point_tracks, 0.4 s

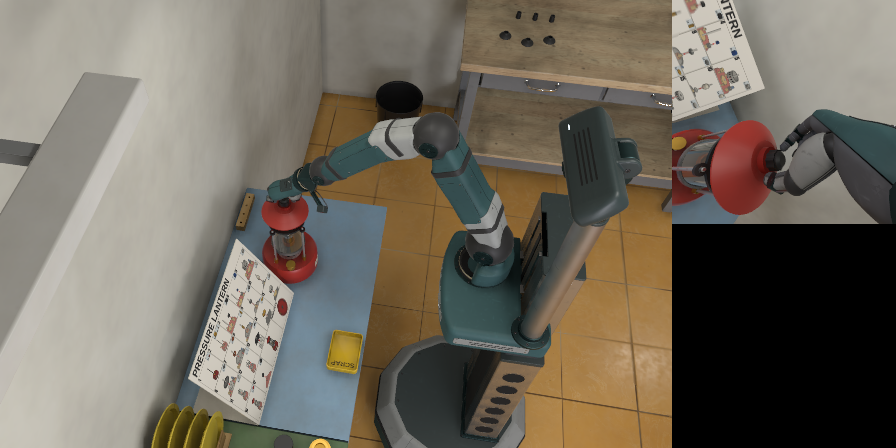R -146 -68 1817, -2 22 98, -100 5 -3, 24, tips 15 20 124, 15 74 125, 6 43 74. Base. Camera 1763, 0 -58 -81
0: (280.4, 187.1, 1.700)
1: (290.8, 198.4, 1.818)
2: (275.2, 199.1, 1.816)
3: (0.015, 0.020, 0.124)
4: (0.015, 0.074, 0.125)
5: (0.006, 0.043, 0.074)
base: (0.000, 0.000, 0.000)

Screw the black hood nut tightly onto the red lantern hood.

0: (280.9, 188.3, 1.699)
1: (290.8, 198.6, 1.818)
2: (275.3, 199.6, 1.816)
3: (0.015, 0.019, 0.124)
5: (0.006, 0.043, 0.075)
